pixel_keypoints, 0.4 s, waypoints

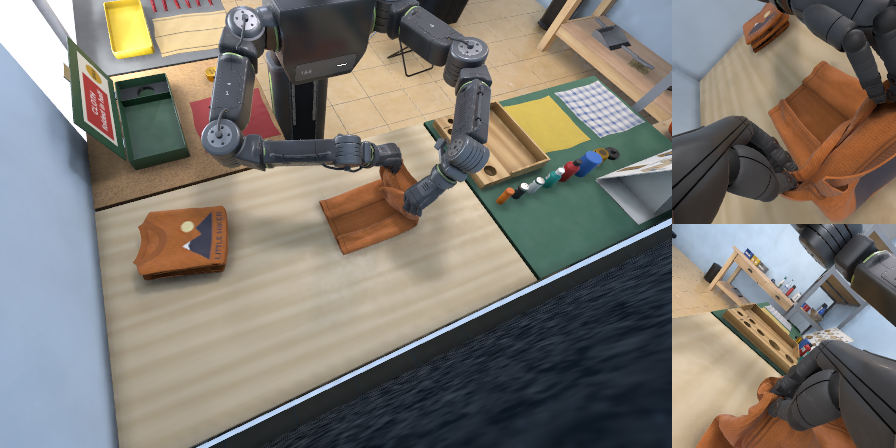R 153 -172 906, 27 32 91, 87 -48 -9, 0, tips 12 32 104, 18 44 106, 2 41 107, -10 38 102, -23 40 92. L 208 -52 847, 8 41 91, 91 -40 10, 0, tips 11 -36 104, 18 -46 105, 4 -47 106, -11 -40 102, -23 -42 92. Base. Camera 819, 8 -47 -88

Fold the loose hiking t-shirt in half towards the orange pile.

R546374494t505532482i498481490m503487492r500501500l500501500 L582433494t507469482i498519491m500511495r500500499l500501500 B500500500
